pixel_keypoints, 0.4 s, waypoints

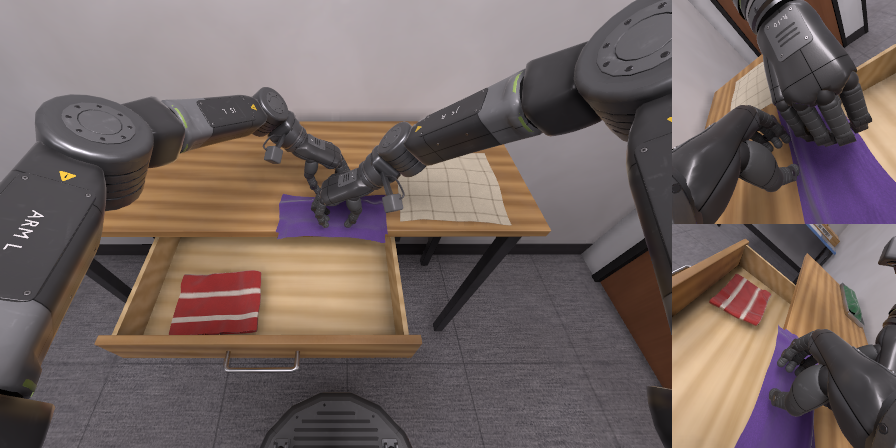R 2 -5 653, -5 61 79, -100 -10 1, 32, tips 15 23 124, 21 70 125, 4 71 125, -12 71 122, -27 73 110. L -19 -84 707, 7 65 76, -100 10 1, 32, tips 15 -24 124, 21 -70 125, 4 -70 125, -12 -71 122, -28 -72 110. Base. Head 0 50. Camera 1380, 0 -61 -79

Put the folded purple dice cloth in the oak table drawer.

R495442555509499547483498546t500500500i500500500m500500500r500500500l500500500 L495397544484458538508458538t500500500i500500500m500500500r500500500l500500500 B500500500
